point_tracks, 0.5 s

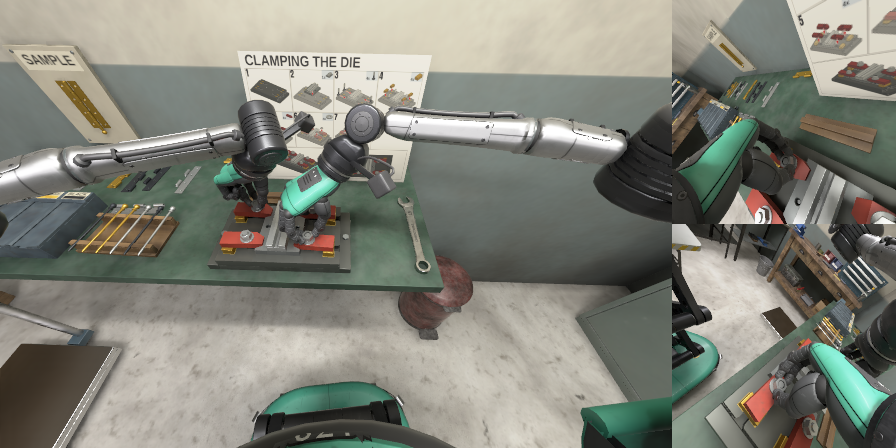R -54 19 436, -2 65 76, -95 22 -21, 13, tips 16 34 123, 24 62 125, 6 61 124, -10 40 64, -21 39 57. L -174 -49 491, -2 65 76, 81 46 -37, 11, tips 16 -35 123, 23 -60 124, 6 -62 125, -10 -40 64, -21 -39 58. Base. Camera 428, 1 -65 -76
0: (301.1, 184.5, 0.345)
1: (315.2, 230.6, 0.440)
2: (298.9, 234.5, 0.433)
3: (0.016, 0.034, 0.123)
4: (0.024, 0.062, 0.125)
5: (0.006, 0.061, 0.124)
6: (-0.010, 0.040, 0.064)
7: (-0.021, 0.039, 0.057)
10: (238.5, 152.0, 0.399)
11: (260.4, 203.8, 0.485)
12: (250.9, 197.8, 0.497)
13: (0.016, -0.035, 0.123)
14: (0.023, -0.060, 0.124)
15: (0.006, -0.062, 0.125)
16: (-0.010, -0.040, 0.064)
17: (-0.021, -0.039, 0.058)
base: (0.000, 0.000, 0.000)

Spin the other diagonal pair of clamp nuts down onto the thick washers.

0: (300.3, 185.4, 0.343)
1: (311.8, 235.3, 0.432)
2: (302.9, 231.3, 0.438)
3: (0.018, 0.060, 0.112)
4: (0.021, 0.046, 0.119)
5: (0.006, 0.050, 0.119)
6: (-0.010, 0.040, 0.058)
7: (-0.021, 0.040, 0.053)
10: (237.1, 152.1, 0.397)
11: (253.6, 204.2, 0.482)
12: (255.0, 197.8, 0.495)
13: (0.016, -0.054, 0.115)
14: (0.022, -0.051, 0.121)
15: (0.006, -0.049, 0.119)
16: (-0.010, -0.040, 0.058)
17: (-0.021, -0.040, 0.054)
